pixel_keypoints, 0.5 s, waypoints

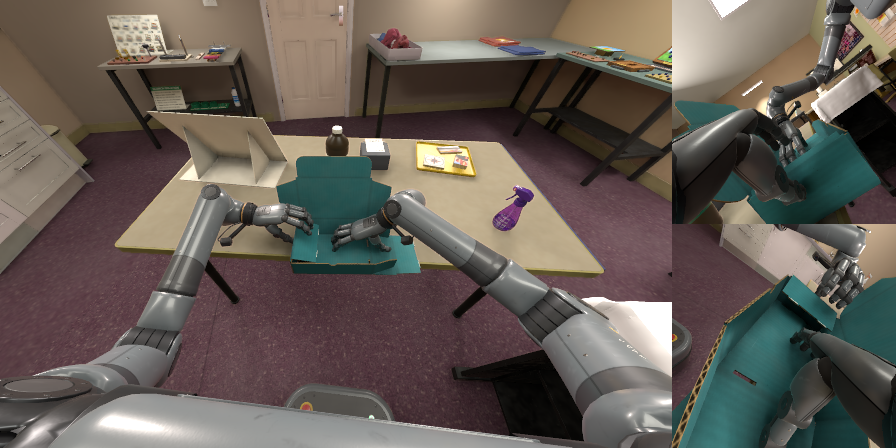R 79 82 716, -1 66 75, -100 -7 4, 96, tips 17 -37 106, 32 129 106, 6 132 107, -21 131 104. L -104 29 652, 68 51 52, -73 43 53, 60, tips 18 -4 124, 26 -79 125, 6 -82 125, -15 -78 121. Base. Head 6 49. Camera 1309, 0 -66 -75

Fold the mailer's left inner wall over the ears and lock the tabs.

R526504518542543512506540514t499503502i500501500m500486508r500500500 L439476495456520504475510532t499492499i500506500m500506500r500505500 B500500500 E499500
